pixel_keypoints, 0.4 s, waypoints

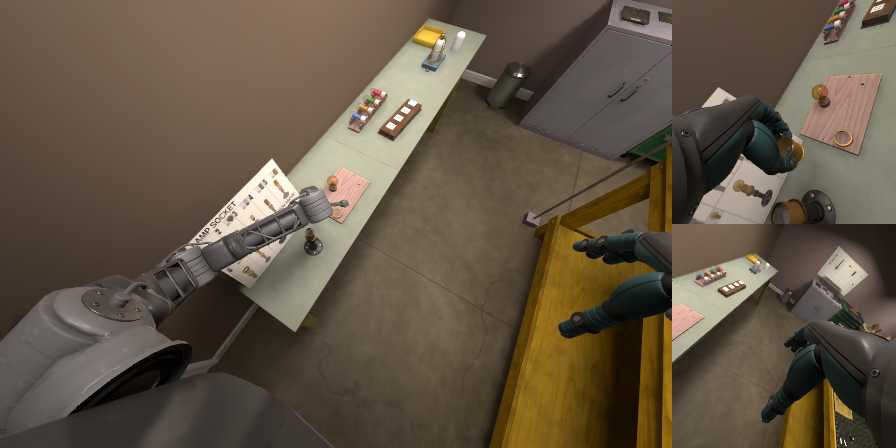R 300 75 275, 0 43 90, 57 -74 35, 96, tips 15 -12 123, 21 106 124, 4 106 125, -13 107 122. L -73 -58 809, 0 42 91, 34 85 -40, 28, tips 15 -23 125, 25 -65 126, 6 -66 125, -10 -42 56. Base. Camera 1747, 0 -43 -91

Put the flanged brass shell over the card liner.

R882547501733654500750535500 L467464392473499410471486404t502483496i498511497m500505498r500501500
